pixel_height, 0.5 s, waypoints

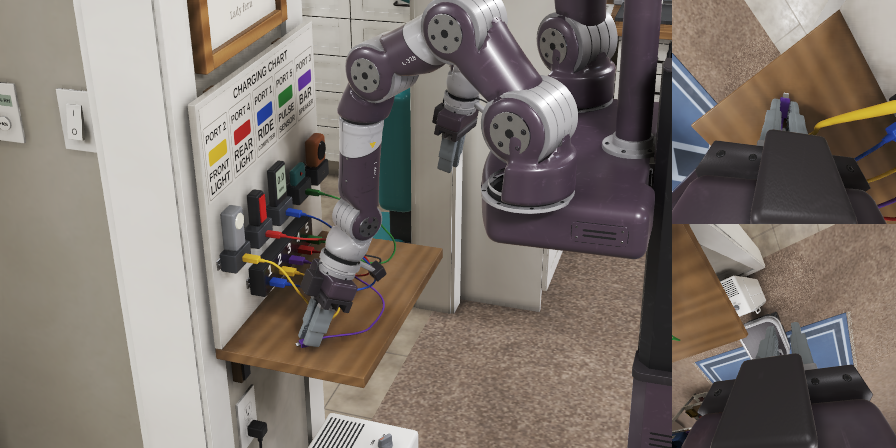R 193 853 1907, -16 98 9, 52 0 86, 22. L -82 966 1466, -38 91 -15, -38 0 93, 13. Base. Camera 983, -2 46 89, 100 4 0

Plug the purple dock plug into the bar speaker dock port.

R448161130 L321316055500511500487 B500500500
